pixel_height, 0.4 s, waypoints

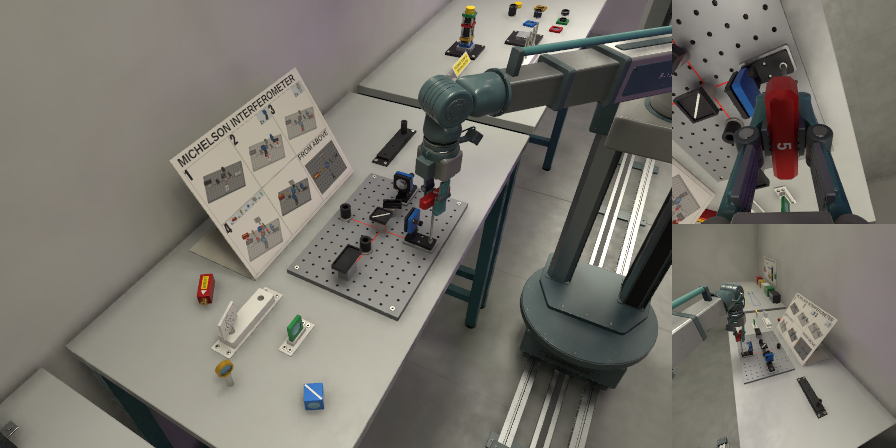R 159 663 756, 0 100 0, 63 0 -78, 15. Base. Camera 800, -4 68 73, 100 6 0

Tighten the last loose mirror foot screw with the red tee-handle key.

R433203138500398500485 B500500500
